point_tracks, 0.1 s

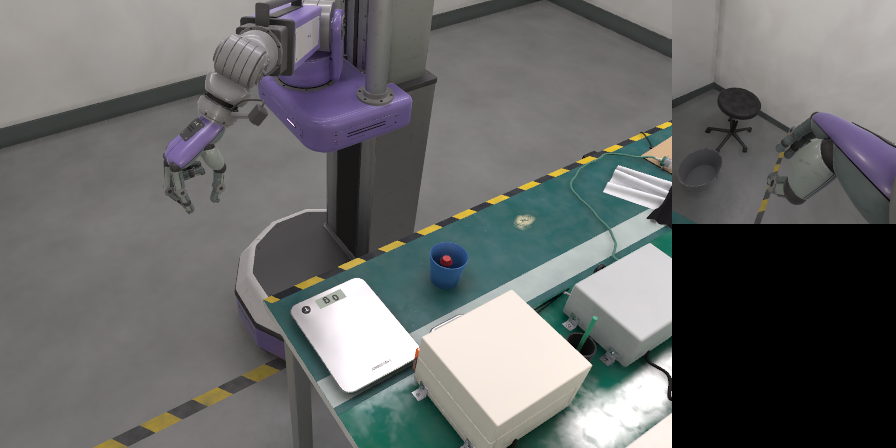R -223 -40 928, 6 82 57, -87 32 -37, 30, tips 15 24 122, 24 69 123, 6 69 123, -9 32 79, -19 32 71. Camera 894, 1 -73 -69
0: (183.5, 131.6, 0.860)
1: (213.5, 193.8, 0.938)
2: (184.5, 203.1, 0.919)
3: (0.015, 0.024, 0.122)
4: (0.024, 0.069, 0.123)
5: (0.006, 0.069, 0.123)
6: (-0.009, 0.032, 0.079)
7: (-0.019, 0.032, 0.071)

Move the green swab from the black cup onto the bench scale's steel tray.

0: (220.0, 138.6, 0.865)
1: (247.7, 201.0, 0.939)
2: (220.5, 210.1, 0.922)
3: (0.015, 0.026, 0.121)
4: (0.024, 0.067, 0.123)
5: (0.006, 0.068, 0.123)
6: (-0.009, 0.031, 0.078)
7: (-0.018, 0.032, 0.071)
